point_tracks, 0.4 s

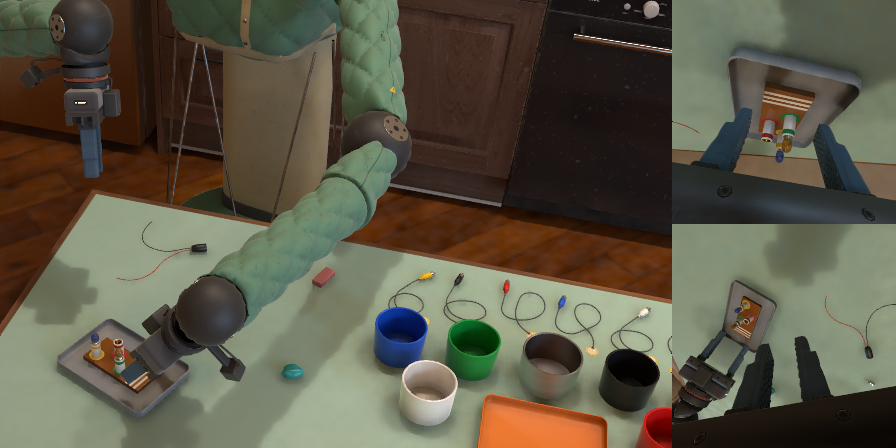R -361 -85 1501, 1 96 30, -6 -30 95, 22. L -269 194 1437, -53 40 75, -57 48 -67, 59. Camera 1120, 7 -78 -62
0: (85.8, 85.5, 1.465)
1: (89.8, 169.1, 1.481)
2: (94.5, 162.4, 1.521)
10: (181.2, 332.4, 1.347)
11: (126.3, 375.5, 1.410)
12: (164.9, 343.9, 1.463)

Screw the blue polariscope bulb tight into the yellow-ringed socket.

0: (85.6, 85.6, 1.465)
1: (89.7, 169.2, 1.481)
2: (94.4, 162.5, 1.521)
10: (194.4, 300.4, 1.290)
11: (136.6, 346.9, 1.353)
12: (176.4, 315.1, 1.406)
